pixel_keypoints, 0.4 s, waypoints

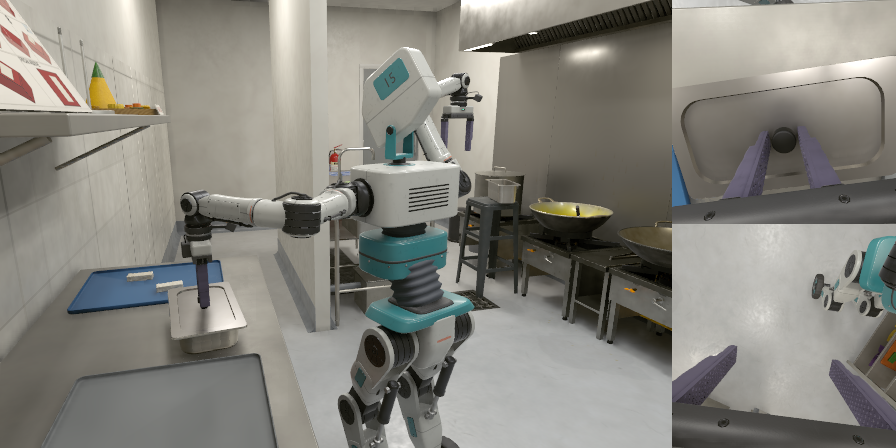R 482 -302 1809, 1 97 23, -83 14 -55, 128. L -350 198 1196, 1 97 24, 36 22 -91, 38. Base. Camera 555, -1 -97 -23

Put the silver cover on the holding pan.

R620341500 L364535496369607491366593501 B500500500
